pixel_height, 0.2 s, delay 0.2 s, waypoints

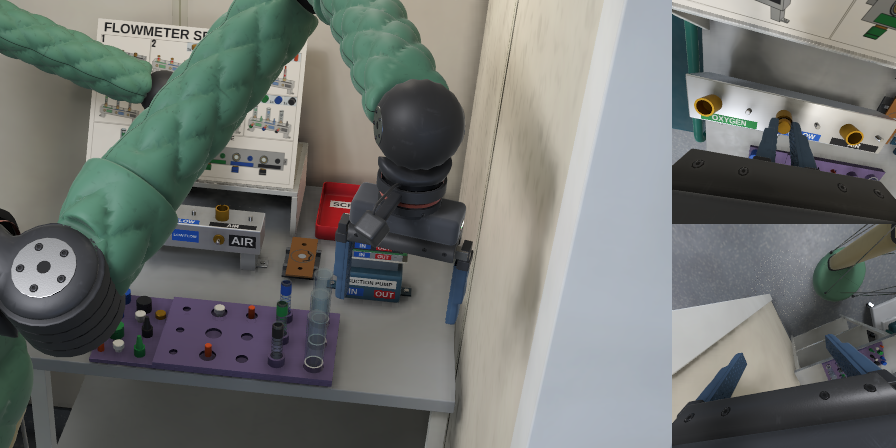R 114 707 959, 0 100 0, -96 0 28, 110. L -249 1129 1825, 0 100 0, 100 0 -8, 17. Base. Camera 1272, 4 54 84, 100 -7 0

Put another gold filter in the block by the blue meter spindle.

R396297565500500500500 L164194138500502500494 B500500500
